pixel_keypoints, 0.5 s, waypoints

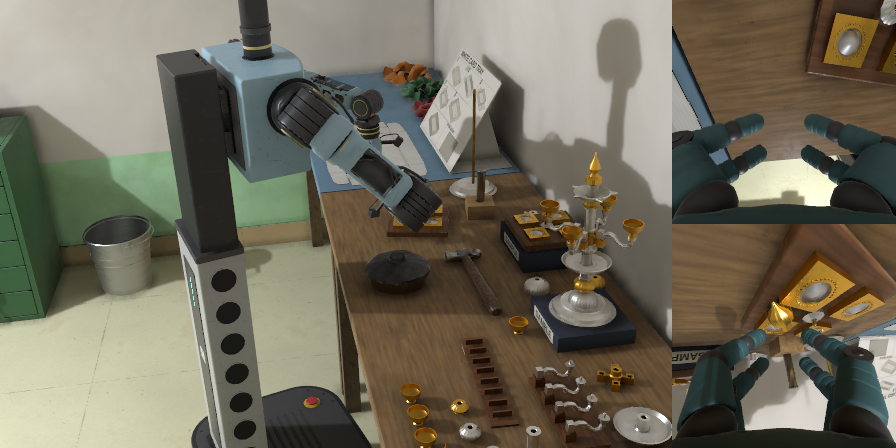R 216 -40 2060, 65 41 64, -43 -50 76, 36, tips 18 -26 131, 19 26 131, -19 25 132, -19 -25 132. L 95 -115 2210, 6 89 44, -1 44 -90, 34, tips 19 25 110, 19 -25 109, -19 -25 110, -19 25 110. Base. Camera 967, -6 -89 -45

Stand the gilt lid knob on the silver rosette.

R555456504590496503577477505t500500500i500500500m500501500r500499500 L532374500534441502533431498t500501501i500500500m500500500r500500500 B500500500
